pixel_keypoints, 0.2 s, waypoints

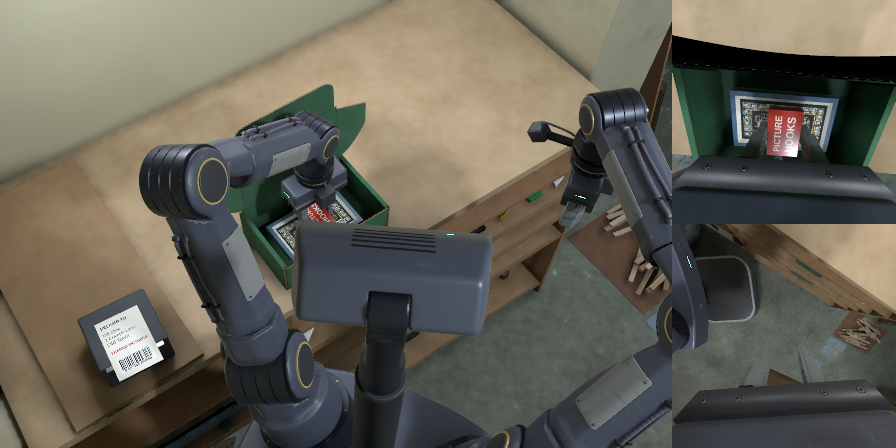R 376 -25 1219, 1 55 84, 38 -78 51, 38. L -38 -18 1421, 0 55 83, 82 -48 32, 44. Base. Camera 1239, -1 -55 -83

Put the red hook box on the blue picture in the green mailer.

R753407500728497500736455500 L477433508491479507466501508 B500500500
